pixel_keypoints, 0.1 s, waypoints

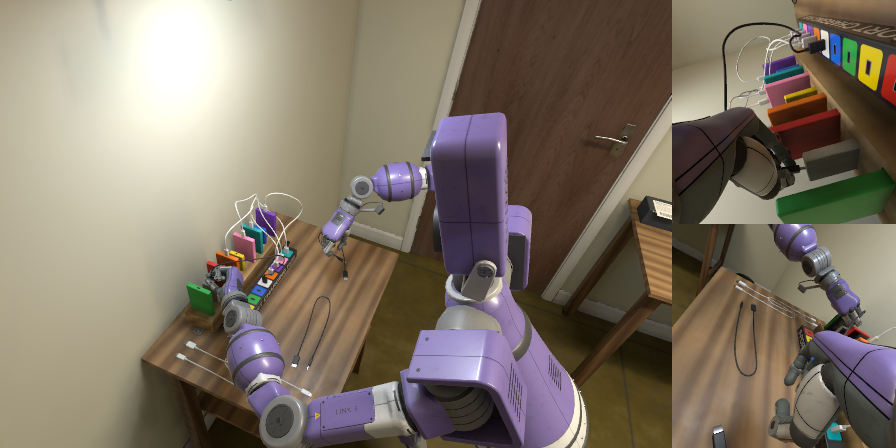R -4 89 1302, -11 76 64, -67 42 -61, 10, tips 17 30 106, 18 65 108, 6 43 74, -10 40 66. L -346 154 1150, -88 -9 46, -40 68 -62, 0, tips 15 -42 123, 23 -57 126, 5 -52 124, -10 -43 56. Base. Camera 1049, 8 -74 -66

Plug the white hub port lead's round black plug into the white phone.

R502497500502537502494545498t500500500i500500500m500500500r500501499 L408598506373593507377583506t507461475i496526487m499519488r500501501 B500500500
